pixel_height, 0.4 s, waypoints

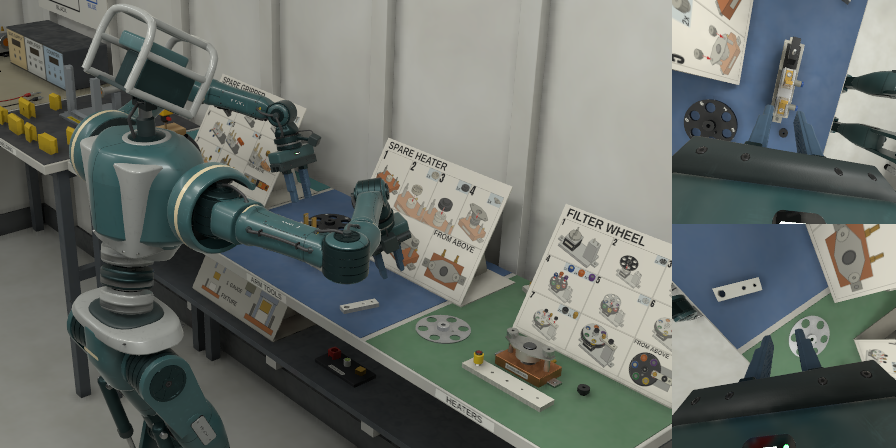R 134 1058 2073, 24 95 21, 88 -30 36, 31. L -75 1030 2413, 23 94 -25, -76 1 -65, 30. Base. Camera 1193, 0 42 91, 100 -1 0

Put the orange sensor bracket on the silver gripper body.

R423292114502553519500 L300195163 B500500500
